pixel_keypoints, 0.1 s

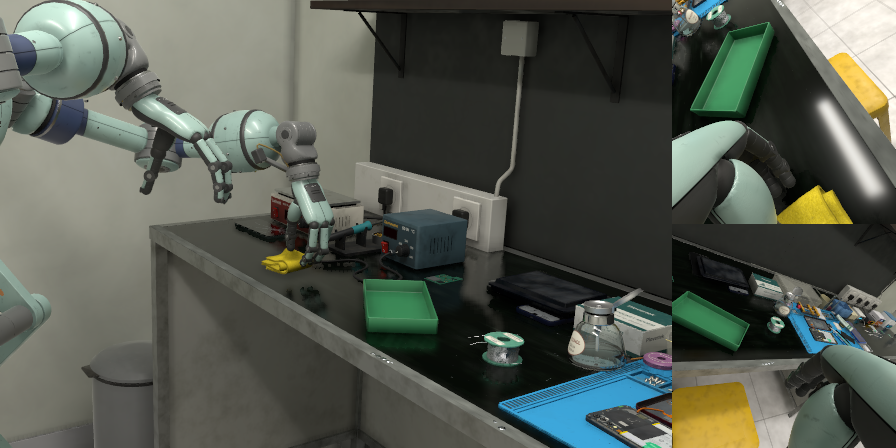R -215 -49 1166, -4 97 23, 98 8 -18, 96, tips 15 -12 123, 21 106 124, 4 106 125, -13 107 122. L -69 53 1555, -25 86 45, -62 -49 61, 36, tips 15 -21 125, 24 -72 126, 6 -73 126, -10 -40 66. Camera 460, 4 -97 -23

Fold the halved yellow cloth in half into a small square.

R349321500 L477468502453538502473562500t500500500i500499500m500500500r500500500
